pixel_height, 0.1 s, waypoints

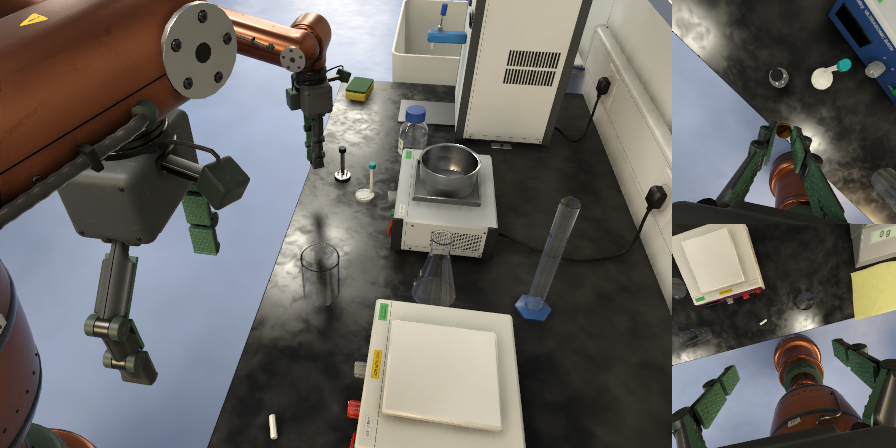R -150 366 309, 0 100 0, -17 0 -99, 138. L -55 639 973, 0 100 0, 36 0 -93, 24. Camera 745, -1 65 76, 100 1 0

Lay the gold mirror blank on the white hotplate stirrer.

R178306378 L314152111500500501494
